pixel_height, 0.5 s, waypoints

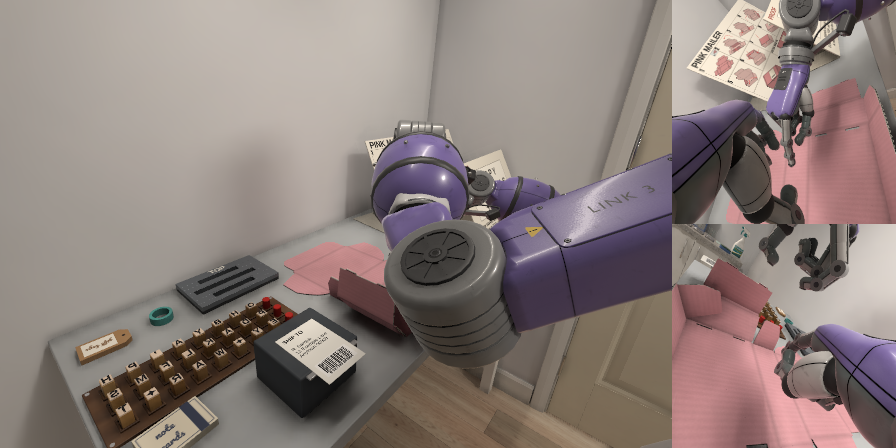R 178 389 724, -35 93 -12, -88 -37 -31, 0, tips 33 78 94, 29 108 122, 5 40 64, -10 38 59. L 140 291 631, -11 99 3, -24 0 -97, 29, tips 16 -16 107, 16 -78 107, 7 -44 74, -10 -41 66. Base. Camera 449, 0 39 92, 100 -1 0

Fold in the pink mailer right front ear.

R433252074499534488501t500500500i500501500m500500500r500499501 L404237152500499501500t500500500i500500500m500500499r500500499 B500500500
